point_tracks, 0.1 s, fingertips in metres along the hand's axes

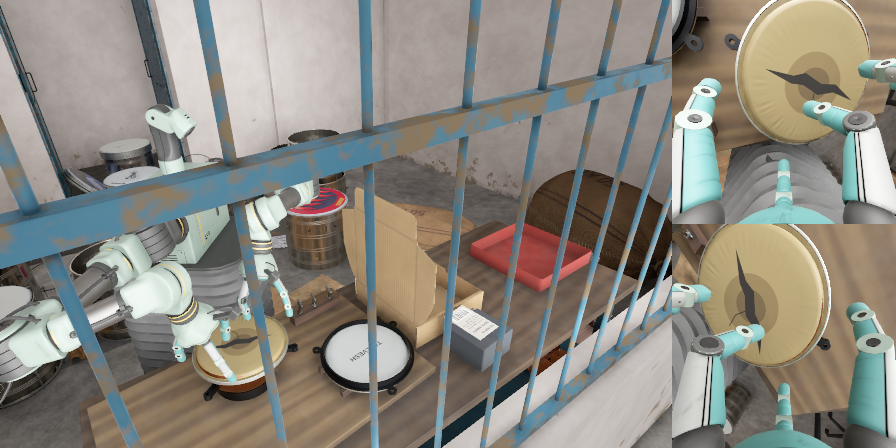R -264 277 914, 21 69 69, -40 70 -59, 116, tips 0 -34 147, 71 41 147, -71 41 147. L -199 213 1030, -9 98 18, -44 13 -89, 115, tips 0 33 147, 71 -41 147, -71 -41 146. Base. Camera 822, -6 -88 -46
0: (191.0, 319.6, 0.831)
1: (232.1, 322.6, 0.954)
2: (196.8, 377.0, 0.874)
3 thumb: (0.000, -0.034, 0.147)
4 index: (0.071, 0.041, 0.147)
5 middle: (-0.071, 0.041, 0.147)
10: (257.7, 262.3, 1.008)
11: (237.4, 317.7, 0.970)
12: (270.7, 300.7, 1.090)
13 thumb: (0.000, 0.033, 0.147)
14 index: (0.071, -0.041, 0.147)
15 middle: (-0.071, -0.041, 0.146)
base: (0.000, 0.000, 0.000)

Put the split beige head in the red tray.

0: (193.0, 328.3, 0.842)
1: (233.3, 330.2, 0.965)
2: (198.7, 384.4, 0.885)
3 thumb: (0.000, -0.033, 0.147)
10: (259.0, 270.0, 1.019)
11: (238.9, 325.0, 0.981)
12: (272.0, 307.3, 1.102)
